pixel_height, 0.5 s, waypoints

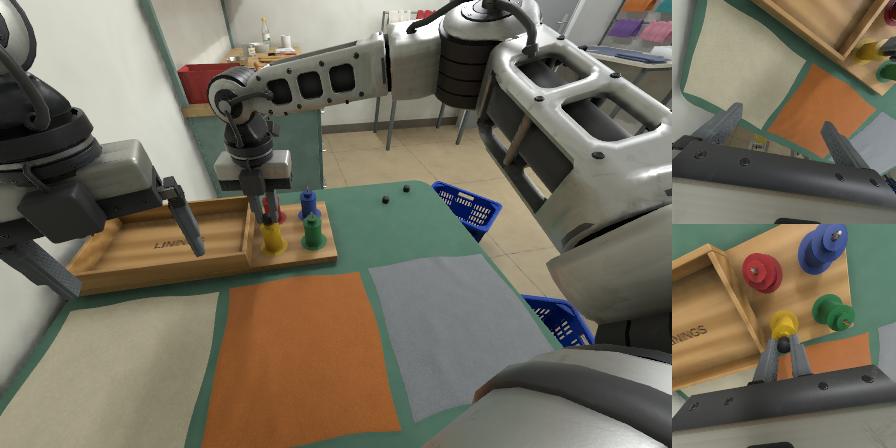R -130 307 365, 0 100 1, 100 0 6, 17. L -216 215 175, 0 100 0, 88 0 47, 110. Base. Head -28 42. Camera 410, 0 67 74, 100 0 0

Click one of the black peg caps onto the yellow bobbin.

R267220089500500500483 L136262195 B500500500 E501501
